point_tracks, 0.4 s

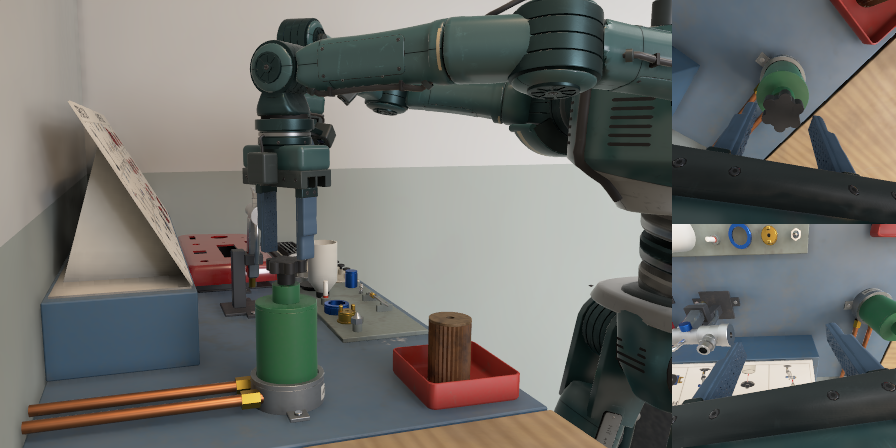R -72 -81 1008, -9 99 10, 48 13 -87, 89. L -60 26 770, 1 99 14, 70 10 -71, 58. Base. Camera 1216, 0 -99 -15
0: (295.6, 95.4, 0.996)
1: (275.7, 169.9, 1.055)
2: (304.5, 173.8, 0.961)
10: (283.9, 144.8, 0.753)
11: (307.1, 248.4, 0.742)
12: (265.8, 240.5, 0.798)
base: (0.000, 0.000, 0.000)

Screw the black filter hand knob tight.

0: (295.7, 95.4, 0.997)
1: (275.8, 169.9, 1.055)
2: (304.6, 173.7, 0.961)
10: (305.7, 93.3, 0.690)
11: (331.2, 205.9, 0.680)
12: (284.5, 200.1, 0.736)
